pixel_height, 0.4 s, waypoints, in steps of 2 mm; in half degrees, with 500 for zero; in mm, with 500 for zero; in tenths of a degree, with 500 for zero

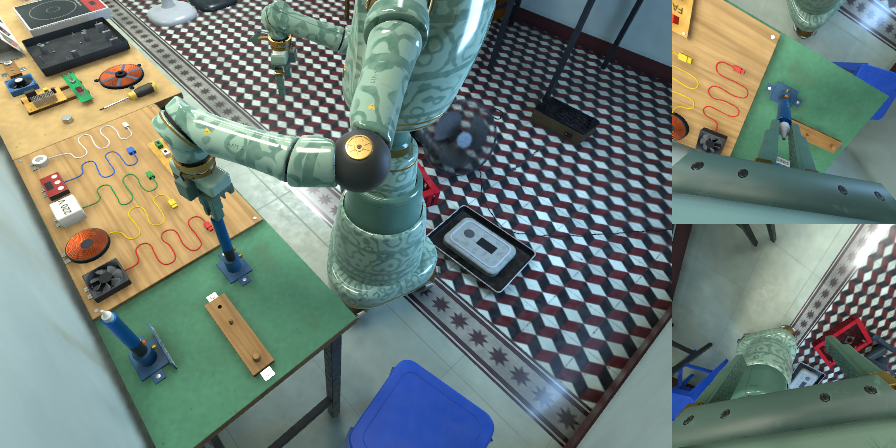R -170 752 1208, 0 100 0, 8 0 100, 110. L -244 616 528, 0 100 0, 80 0 -59, 15. Base. Camera 1625, 0 78 63, 100 0 0

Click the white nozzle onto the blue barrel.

R284081436 L215215497500500500486 B500500500
